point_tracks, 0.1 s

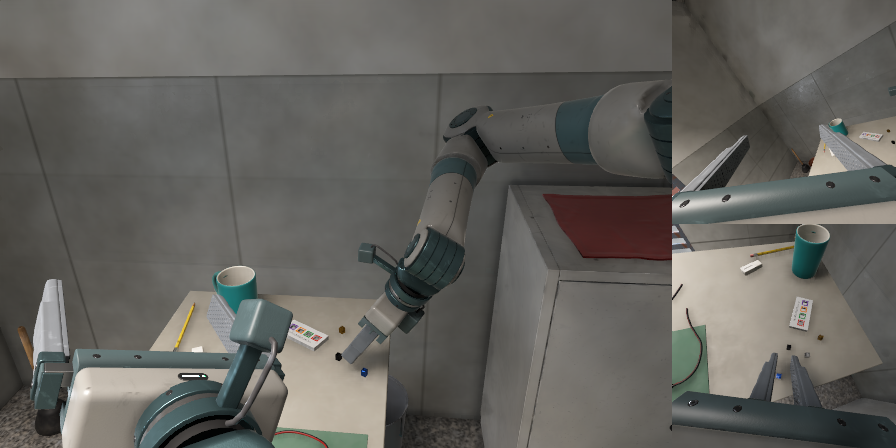R 34 220 896, -42 66 63, 52 -39 76, 24. L -169 71 445, -48 -31 82, 82 17 55, 128. Camera 641, -3 -90 -44
0: (387.2, 310.5, 0.821)
1: (348.1, 355.6, 0.880)
2: (360.3, 341.1, 0.913)
10: (171.5, 381.7, 0.347)
11: (221.1, 310.6, 0.486)
12: (45.3, 297.3, 0.405)

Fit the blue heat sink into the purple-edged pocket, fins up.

0: (395.0, 318.8, 0.815)
1: (356.1, 364.8, 0.873)
2: (368.0, 349.8, 0.906)
10: (171.3, 381.8, 0.347)
11: (220.8, 310.7, 0.486)
12: (45.1, 297.3, 0.405)
